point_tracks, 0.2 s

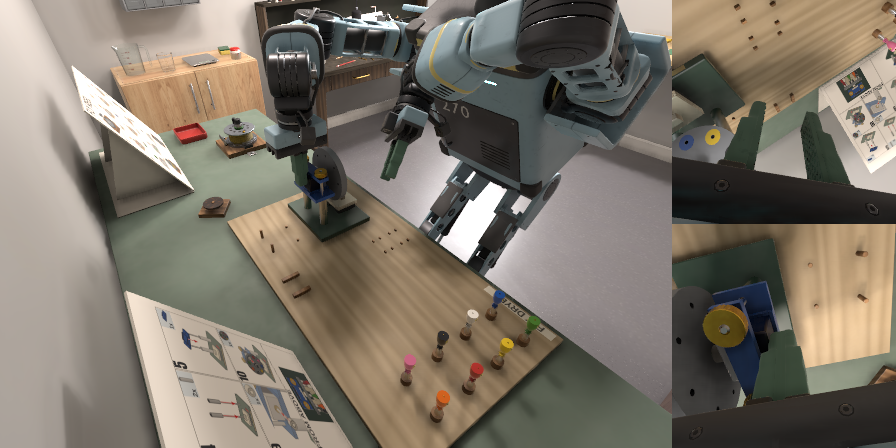R -73 -95 722, 3 77 64, -83 37 -42, 0. L 108 -103 698, -34 94 -2, 11 1 -99, 32. Base. Camera 522, -3 -77 -64
0: (294.3, 123.3, 0.646)
1: (304.2, 176.4, 0.726)
2: (295.9, 179.5, 0.718)
10: (407.9, 117.0, 0.701)
11: (391.7, 170.3, 0.672)
12: (384.9, 173.8, 0.724)
base: (0.000, 0.000, 0.000)

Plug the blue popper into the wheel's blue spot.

0: (294.7, 123.2, 0.646)
1: (304.7, 176.3, 0.726)
2: (296.4, 179.3, 0.718)
10: (420.2, 126.2, 0.659)
11: (409.2, 185.9, 0.633)
12: (407.2, 189.3, 0.685)
